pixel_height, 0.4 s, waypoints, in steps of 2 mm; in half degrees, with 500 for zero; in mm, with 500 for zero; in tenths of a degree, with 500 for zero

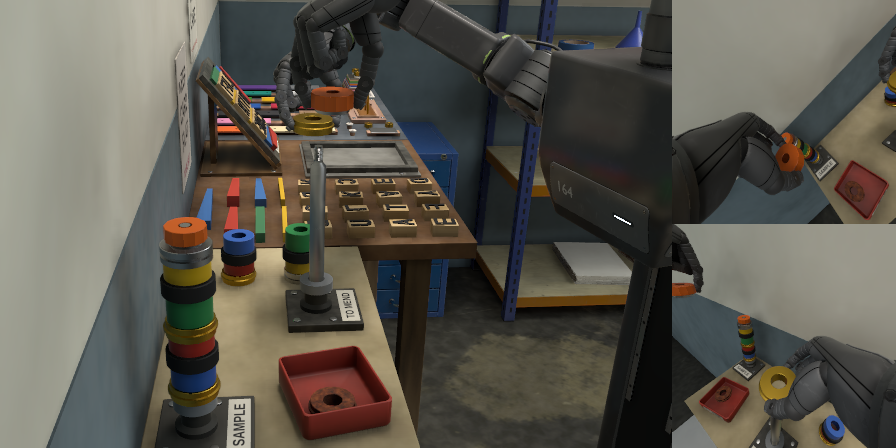R -22 229 861, 21 81 -55, -93 0 -37, 27, tips 12 12 104, 12 67 105, 5 37 53, -8 34 48, -18 34 44. L 0 151 649, 0 100 0, 100 0 0, 20, tips 14 -17 104, 13 -61 106, 5 -37 53, -8 -36 47, -18 -35 42. Base. Camera 1346, 1 39 92, 100 -3 0

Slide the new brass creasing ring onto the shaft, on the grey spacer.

R317119557500502499485t502522496i503478496m500500500r500500501l500500500 L331095597500500500485t502478494i502521494m500500500r500501501l500500500 B500500500
